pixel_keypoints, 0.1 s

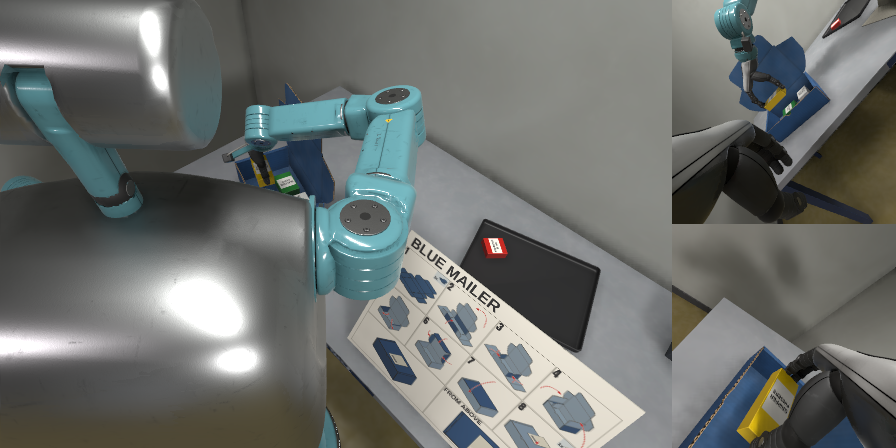R -188 -144 1004, 7 62 78, -37 -71 60, 84, tips 16 -1 124, 21 99 125, 4 99 125. L -444 -8 890, -1 46 89, -74 60 -31, 36, tips 15 -21 124, 21 -73 126, 4 -72 125. Base. Camera 1622, 1 -62 -79

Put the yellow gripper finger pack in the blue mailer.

R415360536430430542419397528t501522500i499484502m500493500 L277451500291505499315481501t500501500i500500500m500500500 B500500500
